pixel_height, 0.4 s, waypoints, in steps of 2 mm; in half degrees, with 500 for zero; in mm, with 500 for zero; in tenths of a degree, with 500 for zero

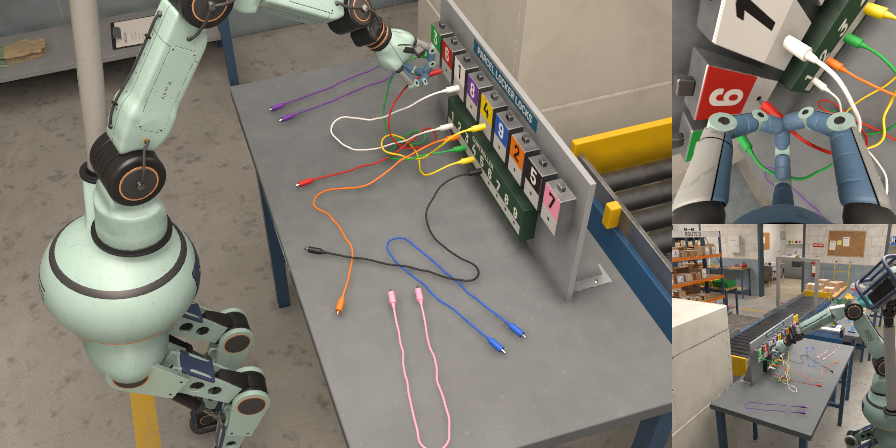R 140 1055 1545, 65 74 16, -71 67 -22, 1, tips 0 -8 131, 8 2 134, -8 2 134. Base. Camera 2088, -4 70 72, 100 6 0

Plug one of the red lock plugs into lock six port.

R428075515498500503499t500505497i485494489m515494489 B500500500
